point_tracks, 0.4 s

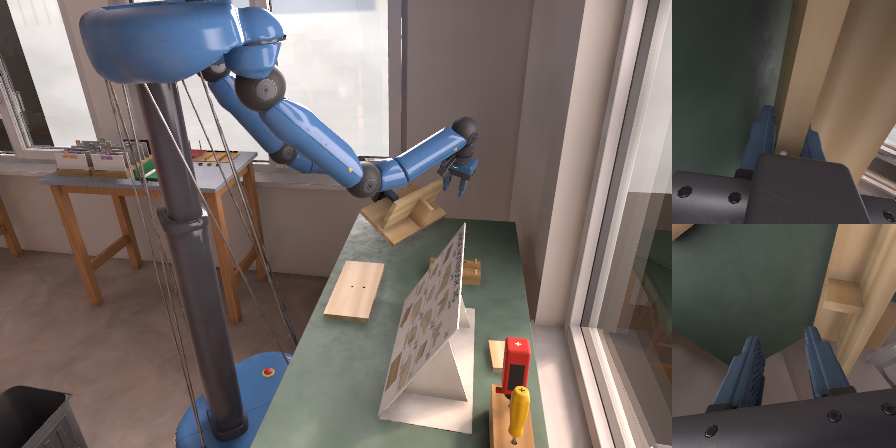R 364 -110 1522, 5 65 75, -85 -37 37, 39. L 220 -66 1777, 63 69 -37, 28 -64 -71, 19. Base. Camera 1648, -6 -89 -46
0: (458.7, 158.0, 1.431)
1: (462.2, 190.7, 1.511)
2: (444.2, 184.0, 1.533)
10: (374.4, 182.8, 1.821)
11: (398.4, 201.1, 1.763)
12: (394.3, 208.4, 1.791)
base: (0.000, 0.000, 0.000)

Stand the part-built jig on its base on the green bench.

0: (445.7, 151.1, 1.518)
1: (439.5, 184.4, 1.596)
2: (425.4, 173.8, 1.617)
10: (373.8, 182.5, 1.821)
11: (396.9, 202.1, 1.768)
12: (395.0, 205.9, 1.782)
